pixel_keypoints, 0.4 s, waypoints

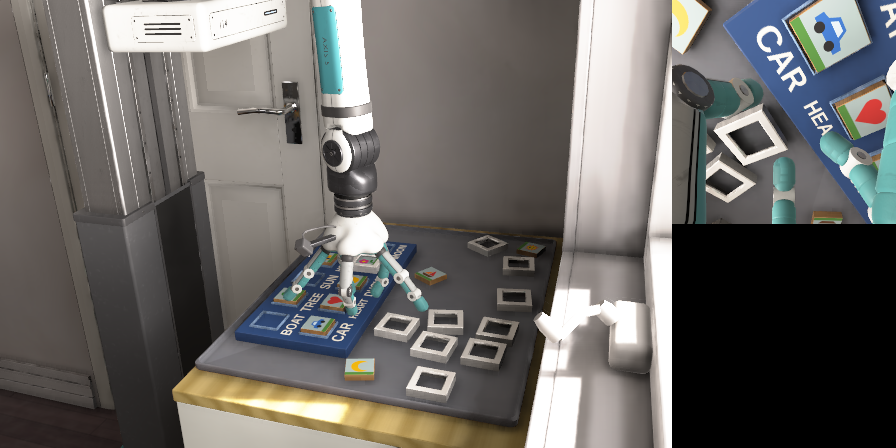R 36 118 1134, 6 93 37, 30 -37 88, 57, tips 0 -37 146, 107 -35 134, 22 30 147, -21 29 147, -112 -36 129. Camera 612, -6 -93 -37

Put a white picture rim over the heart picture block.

R608507516608624513608590518t500500500i503499497m500500500r500500500l499500500
